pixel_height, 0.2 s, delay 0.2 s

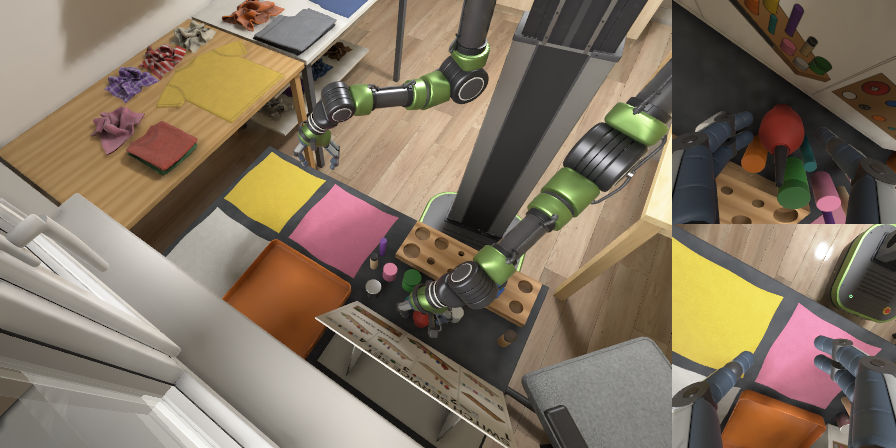R -107 838 726, 0 100 0, 100 0 -5, 65, tips 0 -42 145, 12 41 147, -12 41 147. L 161 939 286, 0 100 0, -99 0 10, 67, tips 0 43 145, 12 -42 147, -12 -41 146. Base. Camera 1000, -6 85 52, 100 7 0

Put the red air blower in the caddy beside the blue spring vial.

R318161162500500500499t500500500i500500500m500500500 L422314059500500500494t500495500i500505500m500505500
